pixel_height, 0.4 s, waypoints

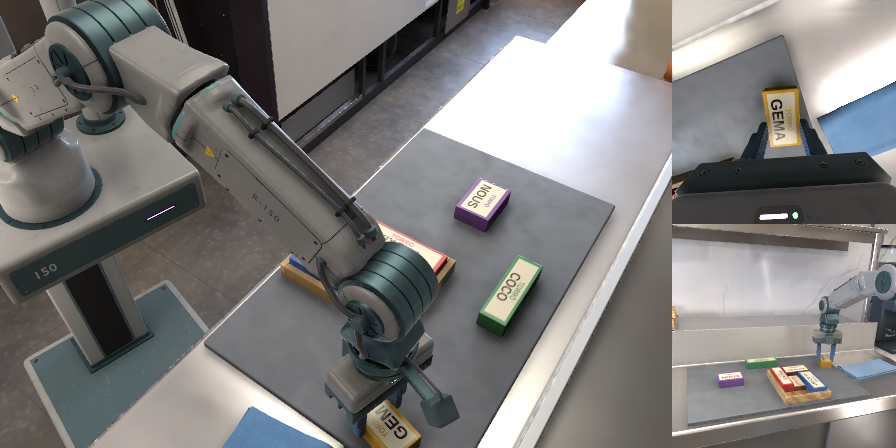R 39 638 313, -1 100 -1, -78 -2 -62, 44. Camera 680, -1 72 69, 100 1 0

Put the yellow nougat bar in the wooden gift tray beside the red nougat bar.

R372387066500488500490
